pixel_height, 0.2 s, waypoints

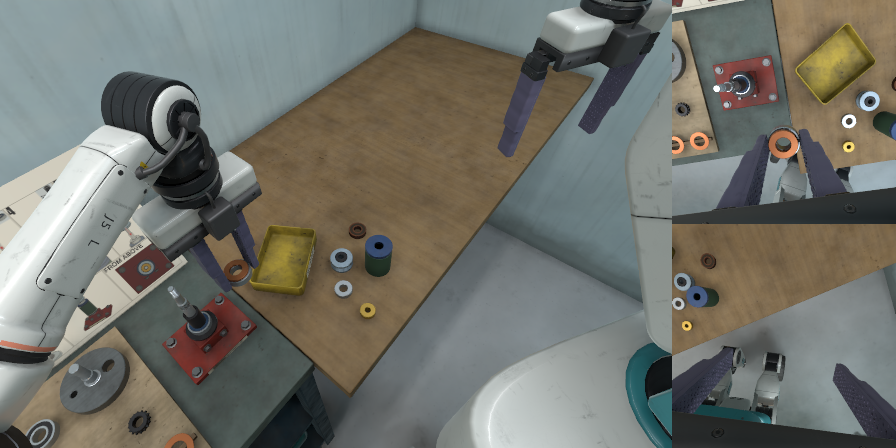R 290 342 428, 0 100 0, 95 0 31, 128. L -167 434 271, 1 100 0, 67 0 74, 39. Base. Camera 658, -4 78 63, 100 6 0

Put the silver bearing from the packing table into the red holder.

L202267234500500501490 B500500500
